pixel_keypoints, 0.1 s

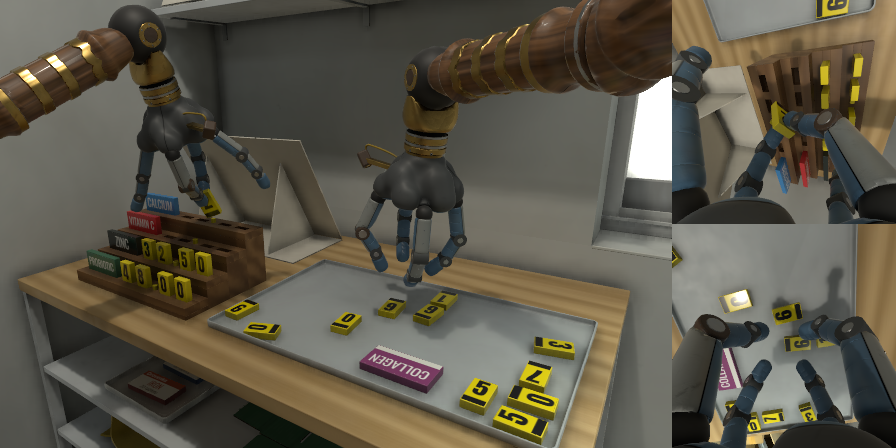R 112 62 751, -8 91 40, 100 6 4, 58, tips 0 -39 178, 38 0 179, 0 38 179, -38 0 179. L -246 -56 870, 18 81 56, 6 56 -83, 7, tips 0 14 179, 116 0 177, 0 -13 179, -124 0 174. Base. Camera 377, -2 -96 -28

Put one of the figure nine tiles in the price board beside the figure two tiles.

R588470528561578510607576513t500501500i500500500m500500500r500500500 L316365516340455526344446517t500494497i500500500m500509495r494500496 B500500500
